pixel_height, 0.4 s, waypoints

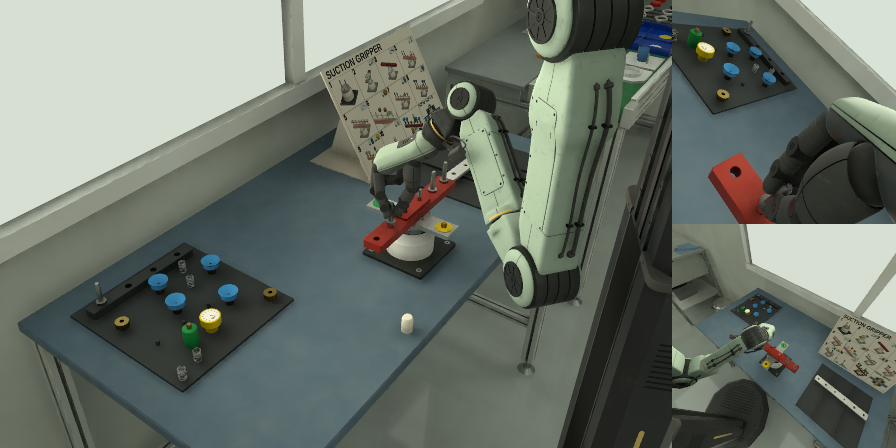R 108 756 1138, -4 100 -4, -98 -3 22, 0, tips 20 45 149, 31 64 151, 8 60 149, -13 50 74. Base. Camera 916, 0 57 82, 100 1 0

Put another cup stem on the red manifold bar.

R392210150500500500500t500504499i499496499m500499499r500500500 B500500500
